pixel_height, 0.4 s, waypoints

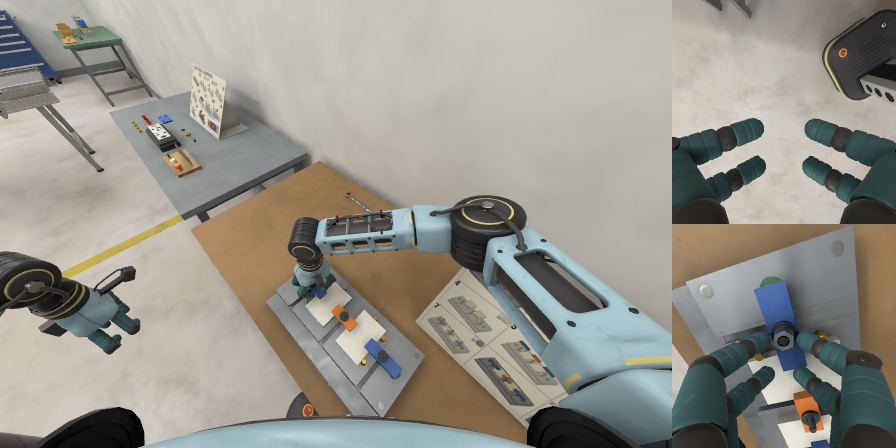R -57 586 269, 0 100 0, 88 0 47, 22, tips 19 -19 131, 19 19 131, -19 17 130, -19 -17 130. L -448 508 143, -1 100 0, 82 1 -58, 29, tips 19 23 109, 19 -23 109, -19 -23 109, -19 23 109. Base. Head 0 50. Camera 669, 0 76 64, 100 0 0

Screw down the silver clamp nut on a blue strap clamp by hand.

R318280083500378501502t500499500i500500500m500502501r500497501 L125325161500500500501t500501500i500499500m500500500r500500499 B500500500
